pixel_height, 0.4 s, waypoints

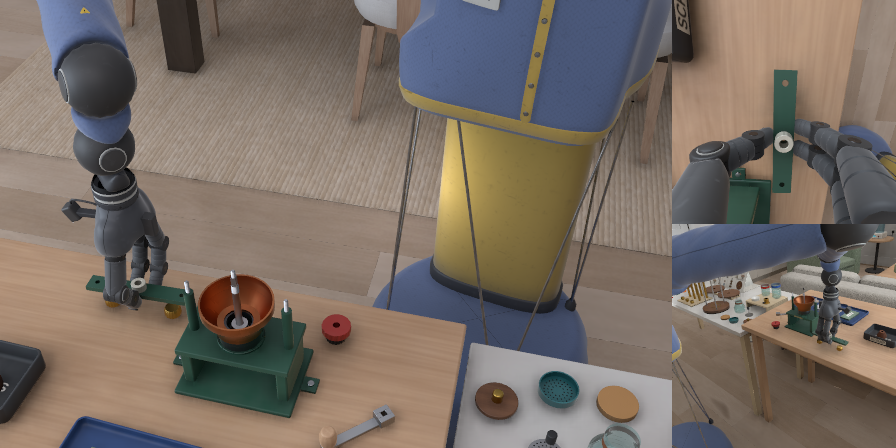R -300 876 834, 0 100 0, 25 0 97, 20, tips 0 -23 176, 15 20 178, -15 21 178. Camera 925, 0 67 74, 100 0 0

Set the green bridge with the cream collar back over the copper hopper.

R142224199500500500485t500518493i500485494m500486495
